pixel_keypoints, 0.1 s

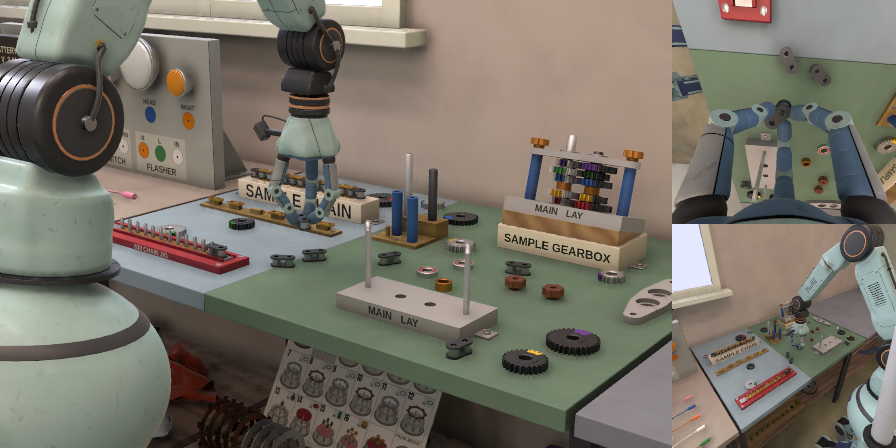R -44 -14 1445, -3 96 26, 92 -7 39, 15, tips 0 -20 146, 12 8 144, -10 6 144. Base. Camera 480, -1 -96 -28

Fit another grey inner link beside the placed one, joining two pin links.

R443368515435487515447484513t501518491i493486493m501491497 B500500500
